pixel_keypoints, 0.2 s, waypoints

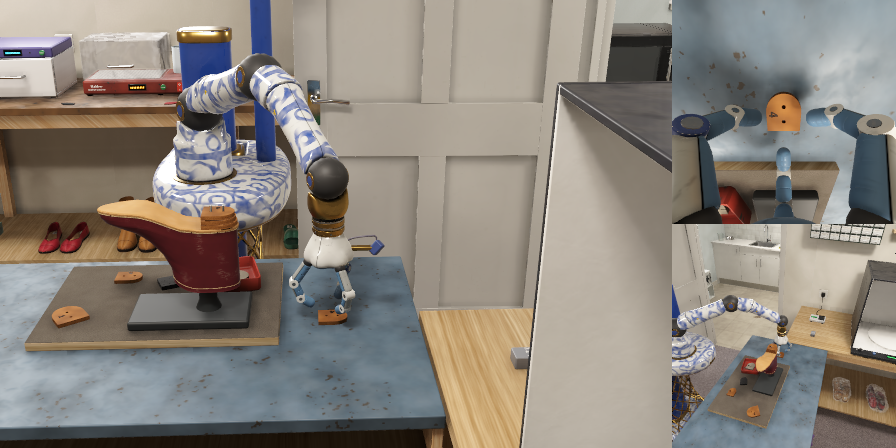R -12 152 1461, 1 93 37, -46 33 -82, 54, tips 0 -35 137, 30 18 136, -31 17 136. Base. Camera 721, 0 -93 -37

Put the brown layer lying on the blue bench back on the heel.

R493546506t500499500i500500500m500500500 B500500500
